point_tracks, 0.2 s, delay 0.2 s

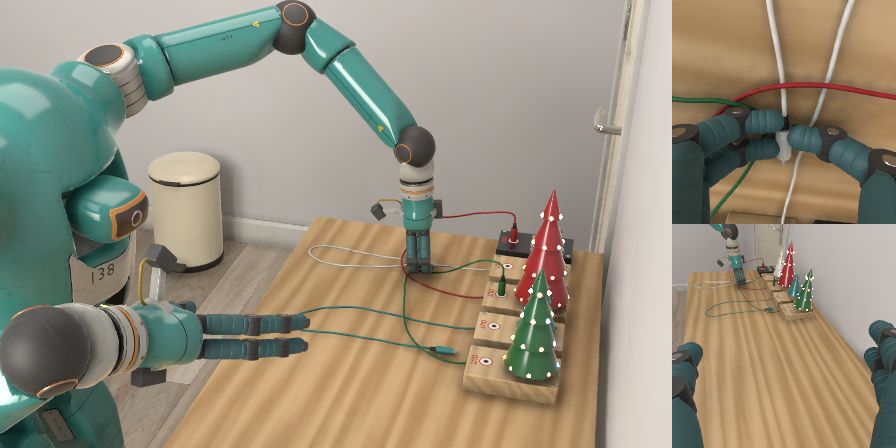R -100 98 962, 58 -2 81, 81 11 -58, 126, tips 0 -75 146, 12 74 147, -12 74 147. L 155 79 1722, 9 90 43, 16 -44 88, 3, tips 0 11 129, 12 -8 130, -12 -10 131. Base. Camera 846, 1 -89 -45
0: (148.0, 333.9, 0.864)
1: (184.0, 308.6, 1.004)
2: (292.7, 333.6, 0.920)
3: (0.000, -0.075, 0.146)
4: (0.012, 0.074, 0.147)
5: (-0.012, 0.074, 0.147)
10: (417.2, 206.8, 1.670)
11: (421.5, 263.9, 1.732)
12: (420.5, 270.0, 1.712)
13: (0.000, 0.011, 0.129)
14: (0.012, -0.008, 0.130)
15: (-0.012, -0.010, 0.131)
base: (0.000, 0.000, 0.000)

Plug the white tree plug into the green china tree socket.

0: (147.9, 333.6, 0.864)
1: (184.0, 308.3, 1.004)
2: (292.6, 333.2, 0.920)
10: (416.4, 189.3, 1.657)
11: (421.2, 248.1, 1.717)
12: (419.5, 253.2, 1.699)
13: (0.000, -0.009, 0.113)
14: (0.012, 0.008, 0.119)
15: (-0.012, 0.008, 0.119)
